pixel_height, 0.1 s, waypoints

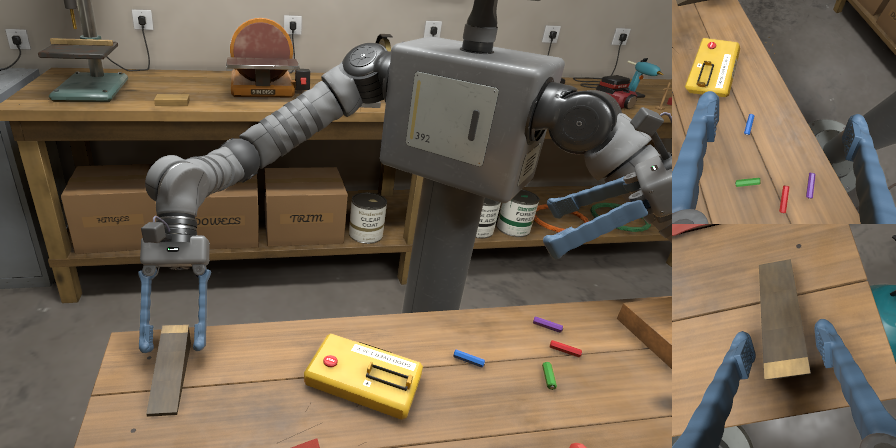R -220 551 574, 7 76 -65, -99 0 -11, 62. L 341 341 624, -71 65 28, 39 4 92, 124. Camera 582, 3 50 87, 100 -6 0

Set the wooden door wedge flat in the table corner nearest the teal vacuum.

R173312074499500500500
